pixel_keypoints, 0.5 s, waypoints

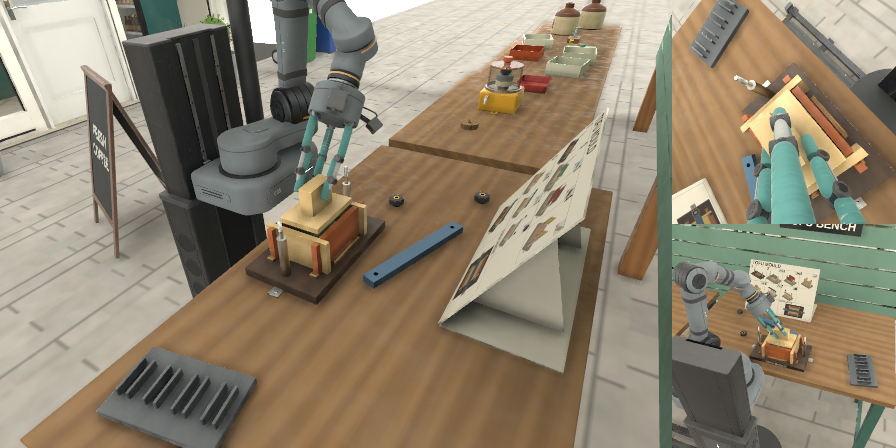R -46 -67 815, -28 96 2, -85 -26 45, 43. Base. Camera 546, -4 -83 -56

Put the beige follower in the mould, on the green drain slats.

R493363505487456507465447502
